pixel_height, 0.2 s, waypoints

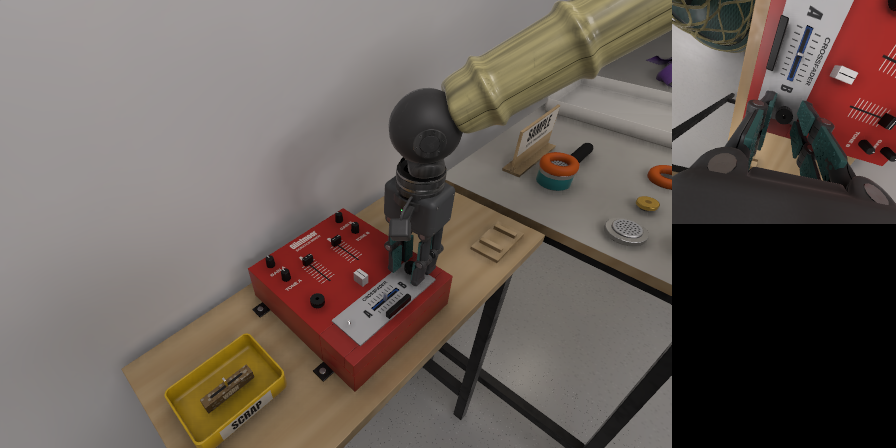R 92 468 444, 0 100 0, -72 0 69, 30. Camera 564, -4 65 76, 100 6 0

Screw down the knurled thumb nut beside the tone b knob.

R412261096500450500500
